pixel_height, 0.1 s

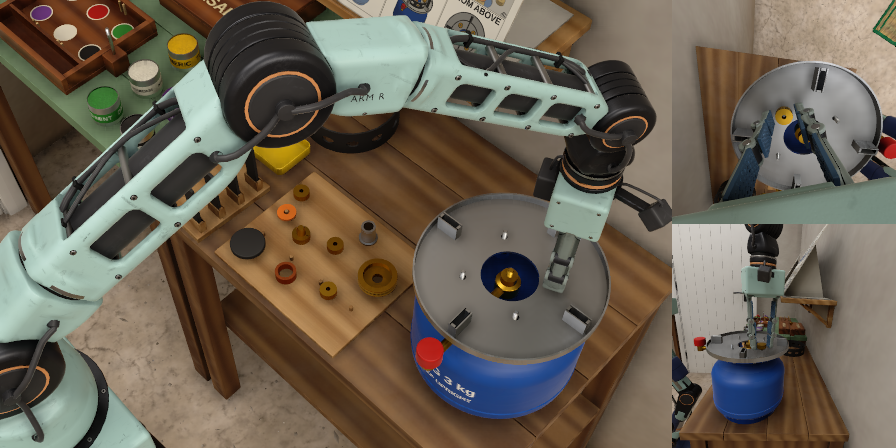R 253 971 610, 0 100 0, -37 0 -93, 34. Camera 1214, -2 82 57, 100 2 0

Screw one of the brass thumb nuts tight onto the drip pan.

R560262243500444501500
